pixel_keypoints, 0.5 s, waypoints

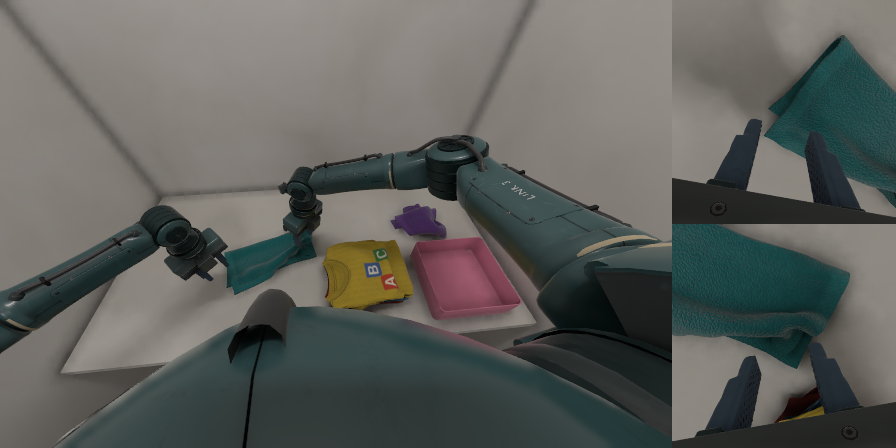R -96 37 667, -11 60 79, 54 -63 56, 43. L -313 119 586, 0 55 83, 64 -64 43, 39. Base. Head -14 50. Camera 1401, 0 -64 -77

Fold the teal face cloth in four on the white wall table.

R464493555458540549477521540 L385554584413580550391594565
